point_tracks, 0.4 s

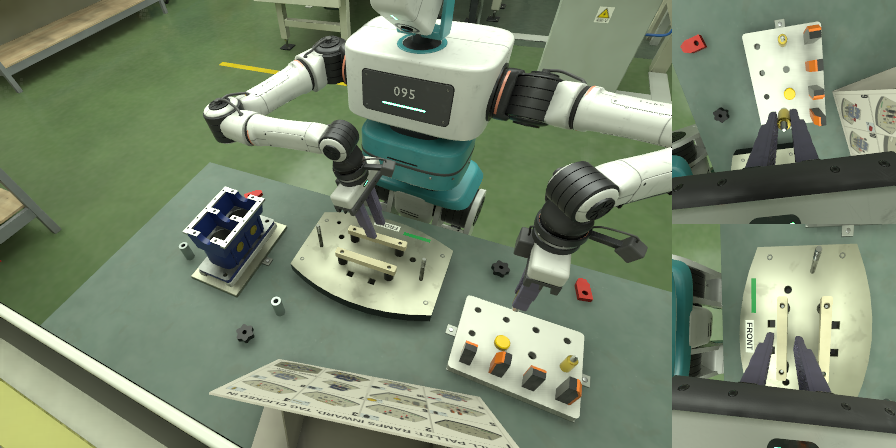R 93 6 874, 34 63 70, -52 74 -42, 31. L 334 131 660, 9 66 74, -43 70 -57, 19. Base. Camera 796, -8 -66 -75
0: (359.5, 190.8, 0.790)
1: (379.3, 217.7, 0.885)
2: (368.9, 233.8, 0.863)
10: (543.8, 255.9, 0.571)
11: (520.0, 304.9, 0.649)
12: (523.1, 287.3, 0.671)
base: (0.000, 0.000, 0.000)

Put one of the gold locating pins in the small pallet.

0: (322.3, 191.3, 0.791)
1: (369.1, 213.8, 0.844)
2: (345.8, 241.2, 0.830)
10: (471.2, 221.5, 0.626)
11: (458.1, 266.2, 0.710)
12: (460.6, 258.4, 0.722)
